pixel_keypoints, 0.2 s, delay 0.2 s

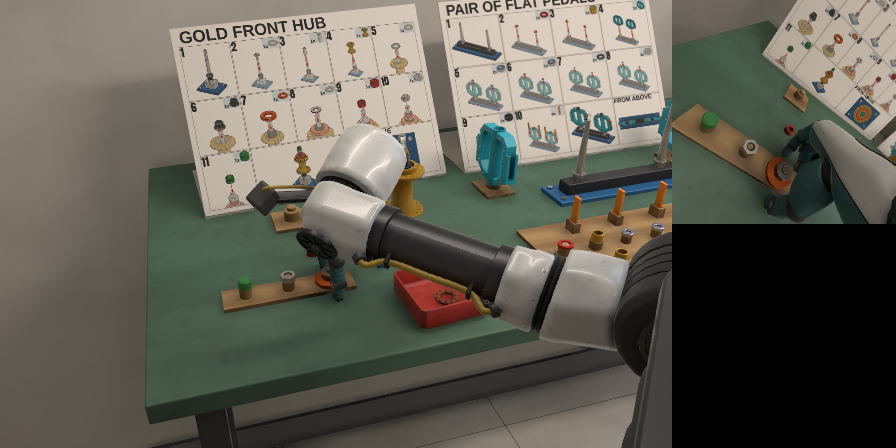R -7 66 792, 3 87 50, -25 -48 84, 35, tips 14 12 125, 15 81 126, 7 43 74, -10 40 66, -21 39 60. Base. Camera 458, -4 -87 -50

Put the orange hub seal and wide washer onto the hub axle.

R490453501497588509490564492t501514499i501486499m500500498r500500497l500500497 B500500500
